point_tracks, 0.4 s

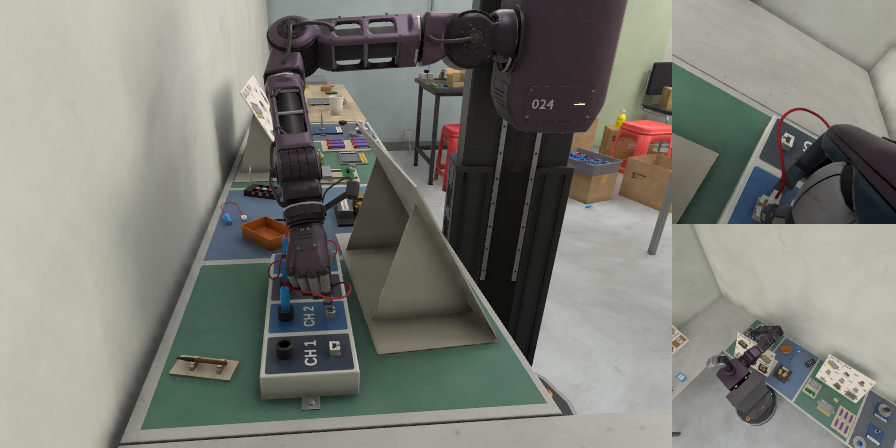R -11 112 707, 21 87 44, -3 46 -89, 2, tips 13 29 104, 13 49 106, 6 37 55, -9 36 48, -18 35 44. Base. Camera 460, 0 -91 -41
0: (308.8, 228.5, 0.654)
1: (327.9, 292.8, 0.717)
2: (327.2, 301.4, 0.697)
3: (0.013, 0.029, 0.104)
4: (0.013, 0.049, 0.106)
5: (0.006, 0.037, 0.055)
6: (-0.009, 0.036, 0.048)
7: (-0.018, 0.035, 0.044)
base: (0.000, 0.000, 0.000)

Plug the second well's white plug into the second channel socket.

0: (307.8, 229.3, 0.653)
1: (326.6, 293.5, 0.715)
2: (326.7, 301.4, 0.698)
3: (0.015, 0.051, 0.096)
4: (0.017, 0.028, 0.096)
5: (0.006, 0.037, 0.054)
7: (-0.018, 0.035, 0.043)
